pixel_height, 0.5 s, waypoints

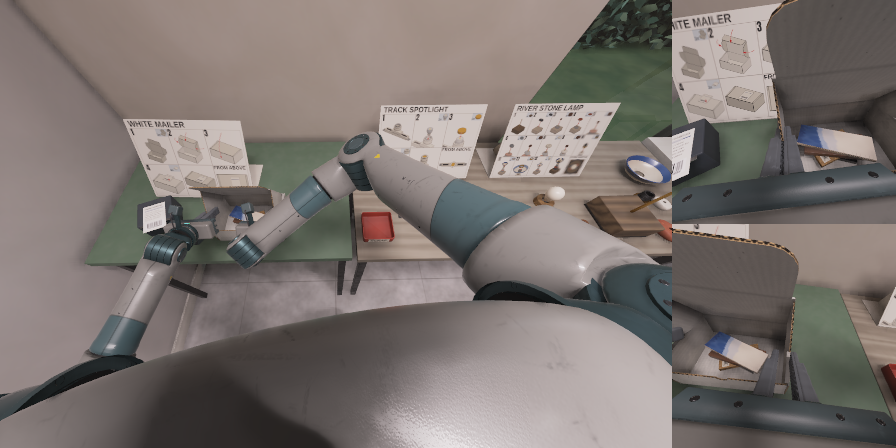R -210 661 396, -1 66 75, 100 2 0, 20. L -429 671 423, -3 58 82, 100 -2 5, 2. Base. Camera 784, 0 87 48, 100 0 0

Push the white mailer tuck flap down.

R261217230477461494494 L213210113500501500498 B500500500
